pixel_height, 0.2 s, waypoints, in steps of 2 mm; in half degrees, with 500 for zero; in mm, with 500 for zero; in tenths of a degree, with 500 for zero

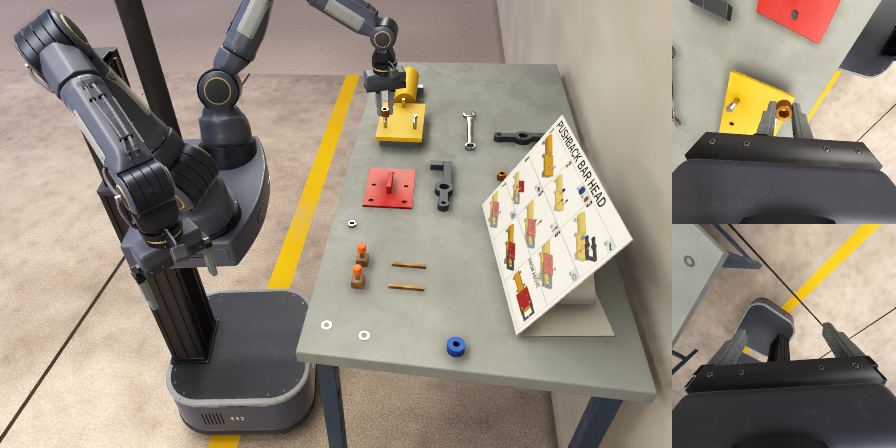R -326 692 655, 0 100 0, -77 0 -63, 110. L 92 753 1369, 0 100 0, -99 0 -14, 21. Base. Camera 1712, -4 65 76, 100 7 0

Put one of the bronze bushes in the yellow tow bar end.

R182284510499499500500 L383104474500499500479
